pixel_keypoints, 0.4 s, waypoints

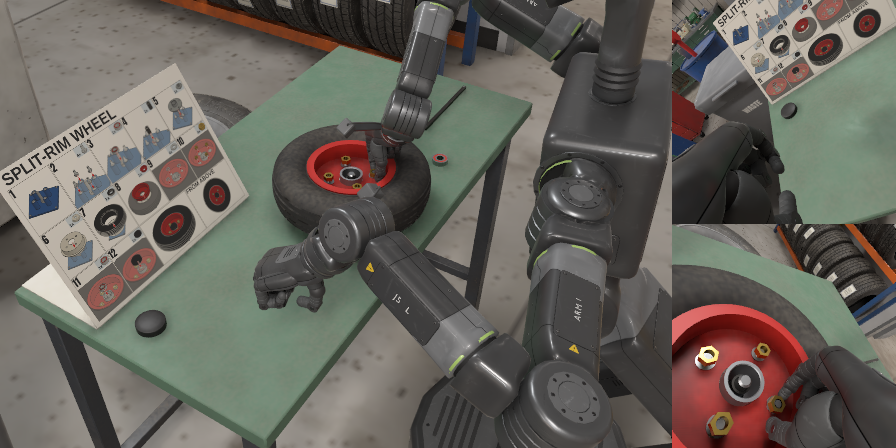R 80 -104 1415, 0 75 66, -22 -64 73, 10, tips 16 31 124, 15 68 126, 6 44 74, -10 40 66, -21 39 60. L -66 116 1034, 0 75 66, 92 26 -29, 9, tips 18 -30 106, 18 -65 108, 6 -43 74, -10 -40 66, -22 -39 59. Base. Camera 940, 0 -75 -66

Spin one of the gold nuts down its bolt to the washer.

R539335511539415512536407507t499499500i499494499m500500500r500500500l500500500 L451528499465624498444614500t500500500i500501500m500500500r500500499l500500499 B500500500
